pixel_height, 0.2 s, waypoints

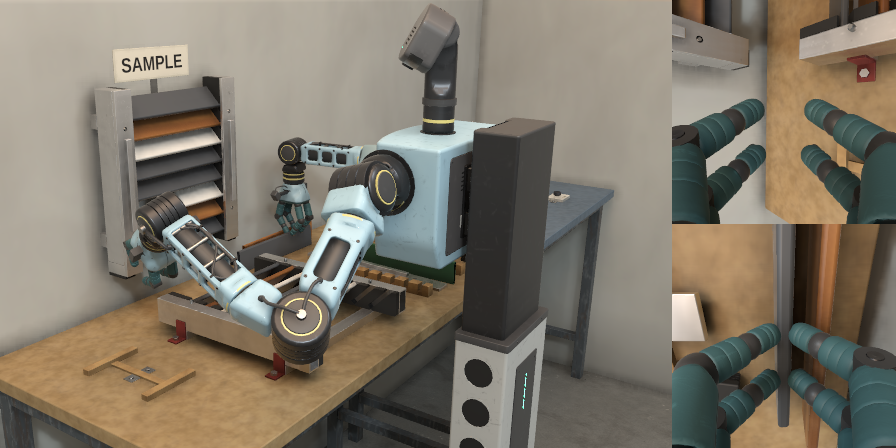R -110 630 2009, 0 100 0, -82 0 57, 4, tips 19 -9 130, 19 11 131, -19 10 131, -19 -10 130. L -352 503 1358, -30 65 69, 59 70 -40, 26, tips 19 21 131, 19 -21 131, -19 -21 131, -19 21 131. Base. Camera 694, 0 29 96, 100 -1 0

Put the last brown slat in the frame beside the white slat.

R285231063500500500496t500512494i500481491m500482491r500517491 L148265190500500500501t500500500i500499500m500500500r500500500 B500500500
